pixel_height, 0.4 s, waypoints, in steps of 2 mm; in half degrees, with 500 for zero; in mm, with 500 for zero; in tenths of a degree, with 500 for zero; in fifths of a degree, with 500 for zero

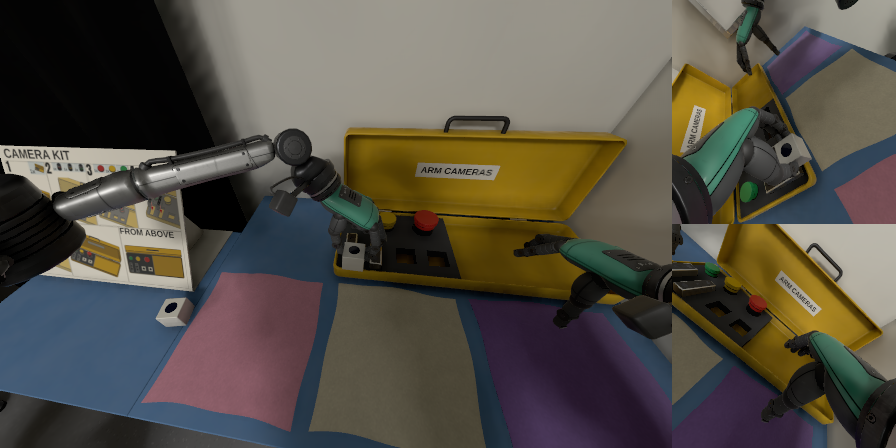R 331 339 204, -2 98 21, -2 -21 98, 96, tips 15 -12 123, 21 106 124, 4 106 125, -13 107 122, -28 104 102. L 27 338 283, -1 100 -2, -98 -1 18, 36, tips 15 -19 124, 24 -70 125, 7 -70 125, -10 -42 56, -22 -42 51. Base. Head 8 30. Camera 1208, -2 69 73, 100 3 0

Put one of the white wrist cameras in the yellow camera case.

R540283434500500500500t500500500i500500500m500500500r500500500 L406236427501496498486t502475494i498510498m500513496r500500500l500500500 B500500500 E500500
